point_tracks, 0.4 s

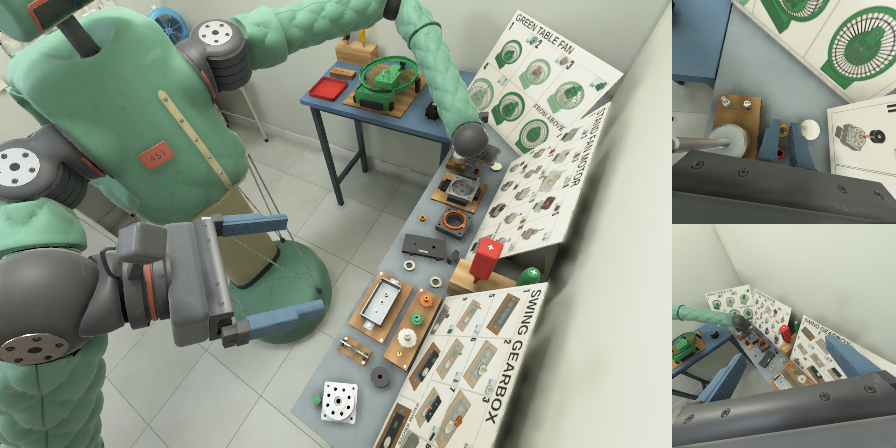R -49 42 350, 88 -10 46, 38 72 -58, 110. L 458 -210 1000, 54 3 84, 74 47 -49, 14. Camera 824, -18 -55 -81
0: (167.9, 281.9, 0.295)
1: (274.4, 219.0, 0.388)
2: (310.9, 313.8, 0.313)
10: (474.8, 147.3, 0.899)
11: (486.5, 158.1, 0.992)
12: (476.1, 154.0, 1.008)

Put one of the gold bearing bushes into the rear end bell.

0: (167.4, 281.9, 0.295)
1: (274.0, 219.0, 0.388)
2: (310.4, 313.7, 0.313)
10: (463.0, 149.0, 0.882)
11: (479.9, 162.8, 0.966)
12: (472.9, 158.0, 0.981)
